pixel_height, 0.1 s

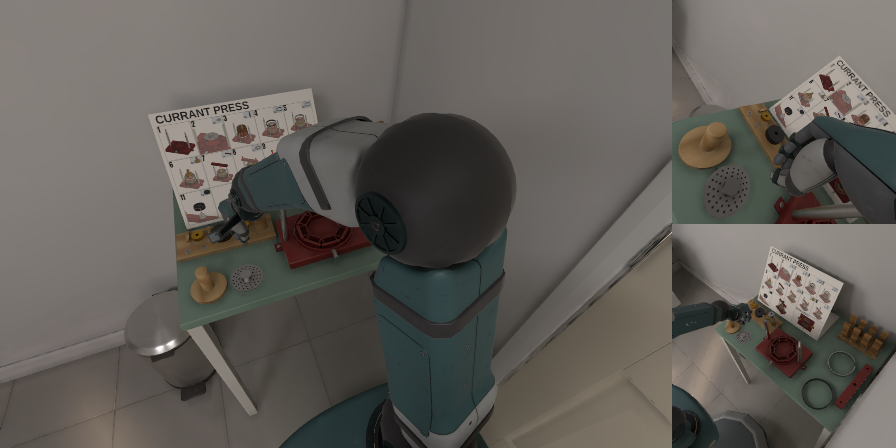R -209 540 474, 0 100 0, -63 0 78, 5, tips 16 38 123, 21 57 124, 4 59 125. Base. Camera 656, 0 72 69, 100 0 0

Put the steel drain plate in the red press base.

R241236115500500500495t501511497i500494498m500496498
